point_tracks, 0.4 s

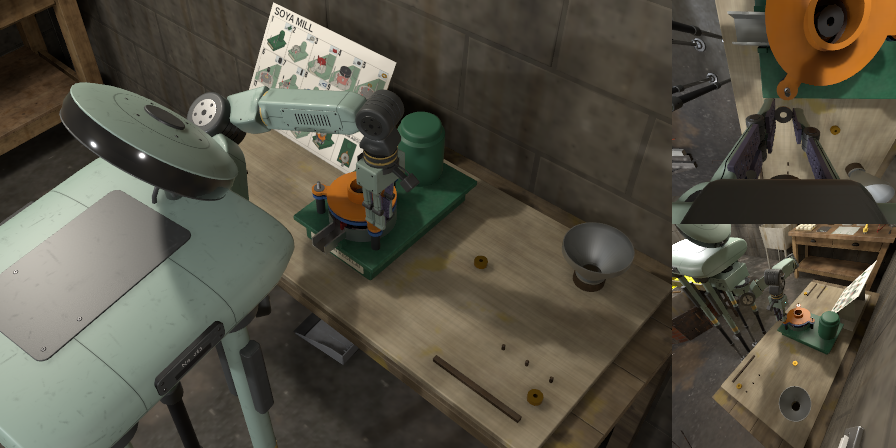R 91 -21 1506, 5 70 71, 70 -54 47, 22. Base. Camera 1285, -5 -69 -72
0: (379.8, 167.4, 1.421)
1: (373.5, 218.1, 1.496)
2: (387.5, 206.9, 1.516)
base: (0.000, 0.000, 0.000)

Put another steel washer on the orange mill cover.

0: (373.3, 164.9, 1.441)
1: (367.5, 214.6, 1.517)
2: (380.6, 204.2, 1.536)
